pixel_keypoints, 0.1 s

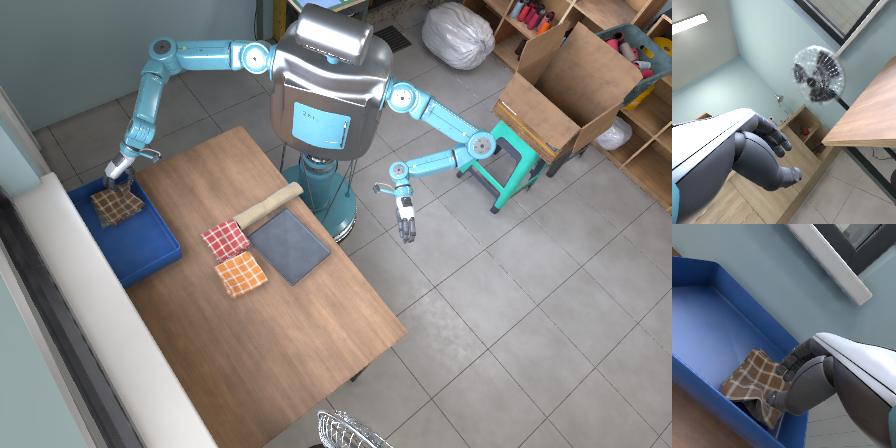R -706 -129 1574, -18 51 84, -76 47 -45, 26, tips 15 26 124, 21 68 125, 4 67 125. L 233 44 1614, 1 93 38, -23 -36 90, 28, tips 15 -25 125, 21 -68 125, 4 -68 125. Base. Camera 1505, 13 -48 -87

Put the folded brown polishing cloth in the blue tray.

R282404494294434493283441495t500499500i500501500m500501500 L568468500563513503570523497t500501500i500500500m500500500 B500500500
